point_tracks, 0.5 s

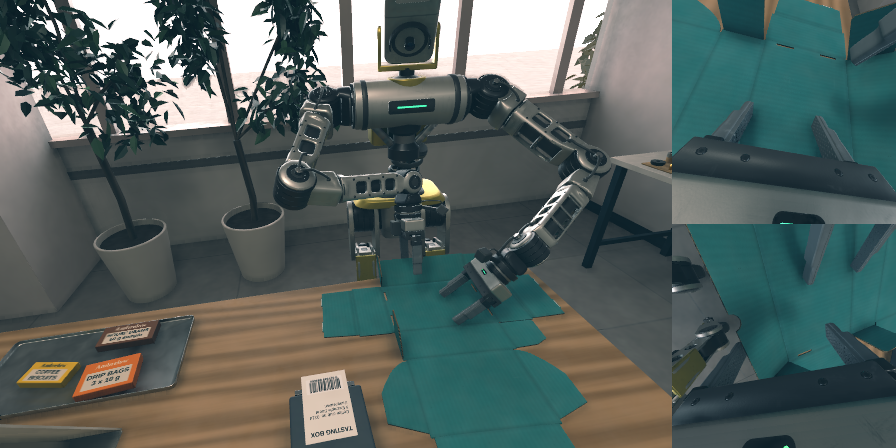R 194 100 882, 8 98 16, 5 16 -99, 110. L 273 190 801, -70 64 30, -6 -47 88, 82. Base. Camera 584, -6 -88 -48
0: (407.5, 216.0, 0.863)
1: (403.4, 255.4, 0.947)
2: (417.0, 269.0, 0.818)
10: (494.0, 273.1, 0.765)
11: (443.7, 289.7, 0.846)
12: (459.2, 319.5, 0.756)
base: (0.000, 0.000, 0.000)

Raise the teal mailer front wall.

0: (418.2, 231.3, 0.782)
1: (409.2, 261.4, 0.891)
2: (424.4, 291.1, 0.773)
10: (493.4, 275.2, 0.770)
11: (443.9, 291.9, 0.852)
12: (459.2, 321.7, 0.762)
